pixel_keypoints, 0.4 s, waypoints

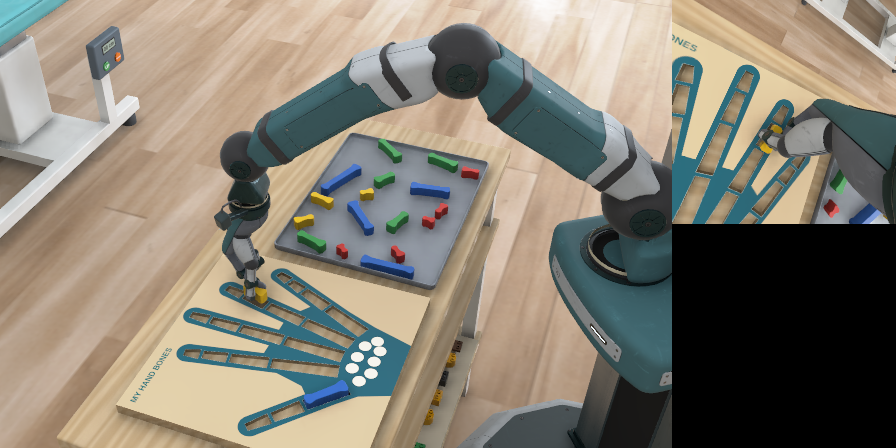R -119 100 1392, 46 86 21, -61 14 78, 0, tips 47 46 119, 21 45 120, 5 41 64. Base. Camera 1001, 0 -77 -64

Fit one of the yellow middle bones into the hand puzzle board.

R392502503430594503424596503t498501500i500500500m500499500 B500500500
